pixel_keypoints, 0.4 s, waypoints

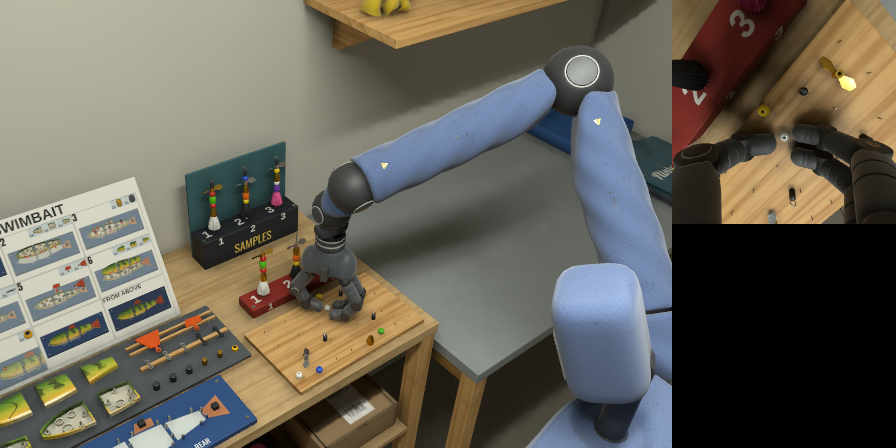R -20 183 1513, -5 81 59, 97 17 -15, 16, tips 0 -20 158, 15 18 160, -15 19 160. Base. Camera 1937, 5 -81 -59

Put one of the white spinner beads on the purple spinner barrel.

R492565501483628500496631501t500504500i500495500m500495500 B500500500
